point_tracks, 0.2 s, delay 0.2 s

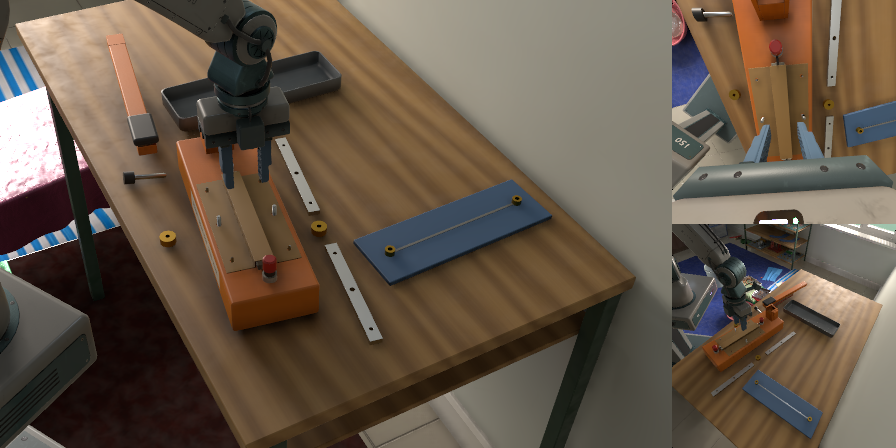R -122 -67 1208, -3 73 68, 94 -20 26, 37. Base. Camera 909, 4 -74 -68
0: (241.9, 100.7, 1.126)
1: (224.4, 177.6, 1.200)
2: (265.5, 169.8, 1.215)
base: (0.000, 0.000, 0.000)

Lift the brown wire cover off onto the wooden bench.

0: (241.7, 120.2, 1.141)
1: (224.2, 195.1, 1.215)
2: (264.8, 187.3, 1.230)
